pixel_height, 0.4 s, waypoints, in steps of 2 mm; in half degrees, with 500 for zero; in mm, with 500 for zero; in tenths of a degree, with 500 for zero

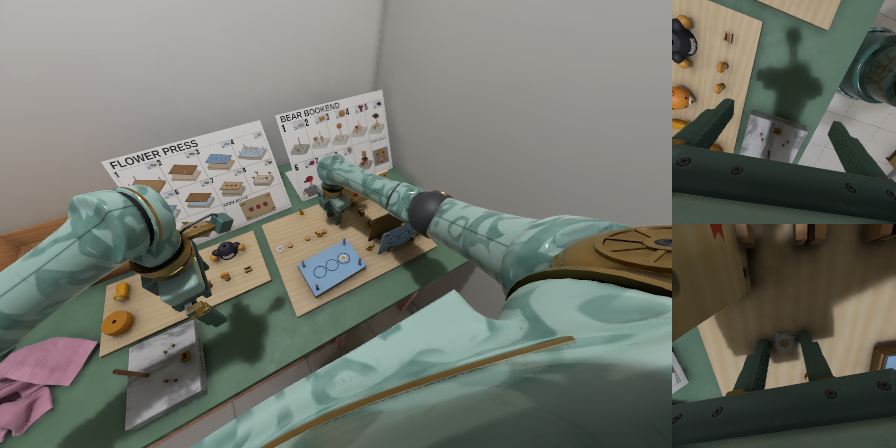R -8 597 491, 0 100 0, 61 0 -79, 36. L -236 407 156, 0 100 0, 55 0 -84, 110. Base. Camera 1441, 0 79 61, 100 0 0

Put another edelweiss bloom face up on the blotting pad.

R333216422500500499508 L208291517 B500500500
